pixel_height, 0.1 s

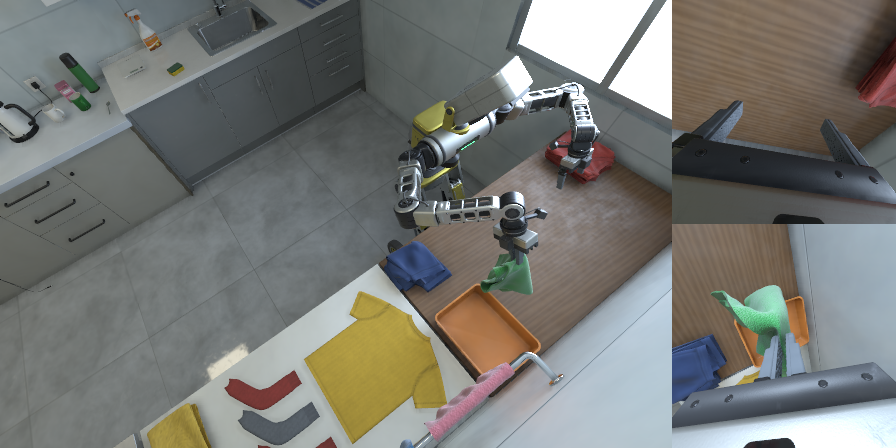R 422 978 408, 25 89 -37, 50 -45 -74, 8. L 783 1144 810, 15 97 -21, 83 0 56, 109. Base. Camera 1345, -12 86 50, 99 14 0

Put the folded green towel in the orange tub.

R522246368502500501497 L569177201 B500500500
